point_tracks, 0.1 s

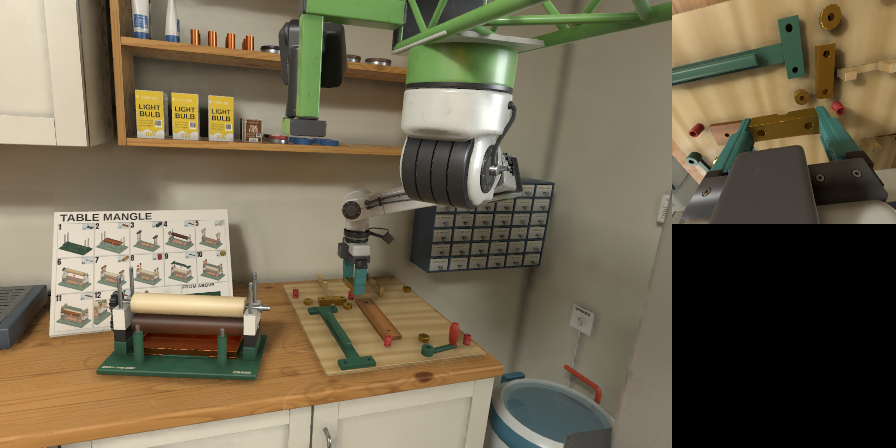R 47 163 1151, -5 97 23, -30 -24 92, 80. Base. Camera 1423, 6 -97 -23
0: (355.2, 240.4, 1.123)
1: (358.6, 289.6, 1.105)
2: (346.4, 276.1, 1.197)
base: (0.000, 0.000, 0.000)

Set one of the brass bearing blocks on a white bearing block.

0: (337.0, 236.2, 1.097)
1: (339.0, 285.8, 1.083)
2: (330.0, 273.6, 1.166)
